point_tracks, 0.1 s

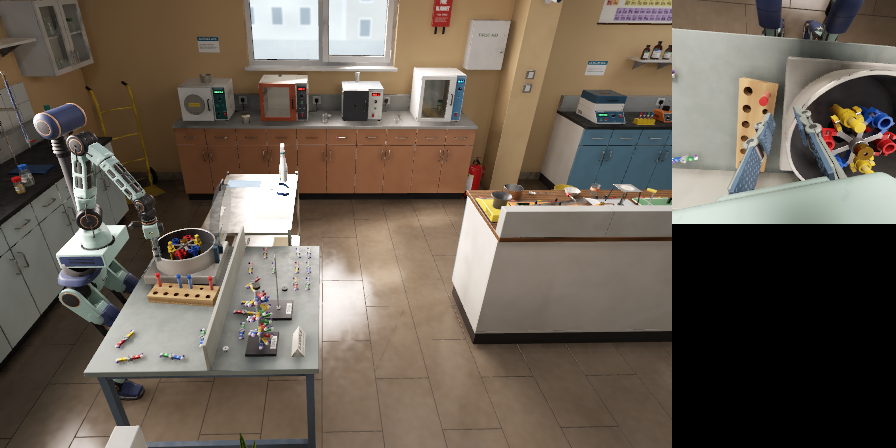R -859 148 2011, -1 86 51, -35 -48 80, 36. Base. Camera 1351, 1 -86 -51
0: (151.6, 232.7, 1.949)
1: (157.1, 257.0, 1.988)
2: (156.9, 250.7, 2.033)
base: (0.000, 0.000, 0.000)

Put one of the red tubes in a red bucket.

0: (150.0, 242.8, 1.936)
1: (155.3, 267.2, 1.974)
2: (155.5, 260.6, 2.019)
